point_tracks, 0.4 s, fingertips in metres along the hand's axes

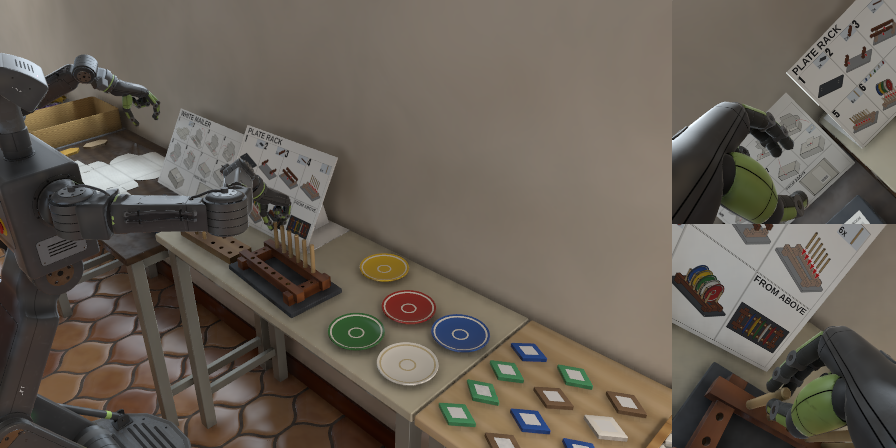R -172 1 1774, 3 87 50, 77 -34 54, 5, tips 15 34 124, 24 53 126, 6 55 126, -10 42 59, -22 41 54. L -587 -324 1936, 19 81 55, -85 42 -32, 44, tips 15 -17 124, 24 -76 126, 6 -76 125, -10 -40 66, -22 -39 59. Base. Camera 998, -3 -87 -49
0: (270.7, 185.2, 1.714)
1: (270.5, 224.9, 1.767)
2: (277.7, 221.9, 1.781)
3 thumb: (0.015, 0.034, 0.124)
4 index: (0.024, 0.053, 0.126)
5 middle: (0.006, 0.055, 0.126)
6 ring: (-0.010, 0.042, 0.059)
7 little: (-0.022, 0.041, 0.054)
10: (130.0, 81.3, 1.870)
11: (134.6, 121.5, 1.926)
12: (154.3, 113.9, 1.946)
13 thumb: (0.015, -0.017, 0.124)
14 index: (0.024, -0.076, 0.126)
15 middle: (0.006, -0.076, 0.125)
16 ring: (-0.010, -0.040, 0.066)
17 little: (-0.022, -0.039, 0.059)
base: (0.000, 0.000, 0.000)

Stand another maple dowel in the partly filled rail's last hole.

0: (270.5, 183.3, 1.711)
1: (265.2, 225.1, 1.755)
2: (282.6, 218.0, 1.787)
3 thumb: (0.015, 0.019, 0.124)
4 index: (0.024, 0.073, 0.125)
5 middle: (0.006, 0.073, 0.125)
6 ring: (-0.010, 0.042, 0.061)
7 little: (-0.022, 0.041, 0.055)
10: (129.9, 81.3, 1.869)
11: (134.5, 121.5, 1.926)
12: (154.2, 113.9, 1.946)
13 thumb: (0.015, -0.018, 0.124)
14 index: (0.024, -0.076, 0.125)
17 little: (-0.021, -0.039, 0.060)
